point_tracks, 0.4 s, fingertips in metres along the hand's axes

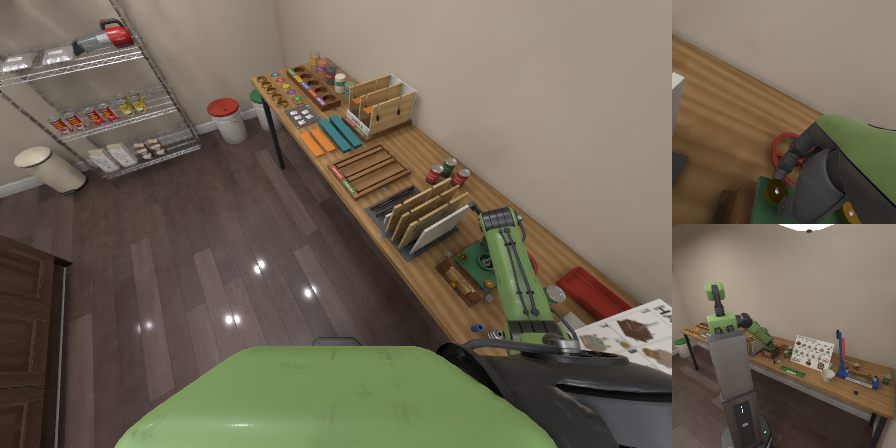R 508 63 755, 0 53 85, 97 -22 14, 2, tips 5 36 123, 22 60 125, 6 45 69, -10 41 62. Base. Head 0 58. Camera 803, 0 -53 -85
0: (508.9, 222.7, 0.654)
1: (482.8, 242.4, 0.754)
2: (488.5, 240.9, 0.757)
3 thumb: (0.005, 0.036, 0.123)
4 index: (0.022, 0.060, 0.125)
5 middle: (0.006, 0.045, 0.069)
6 ring: (-0.010, 0.041, 0.062)
base: (0.000, 0.000, 0.000)
head: (0.000, 1.011)

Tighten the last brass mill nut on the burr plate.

0: (508.5, 222.1, 0.654)
1: (480.9, 242.3, 0.753)
2: (489.4, 240.0, 0.758)
3 thumb: (0.006, 0.028, 0.124)
4 index: (0.023, 0.066, 0.125)
base: (0.000, 0.000, 0.001)
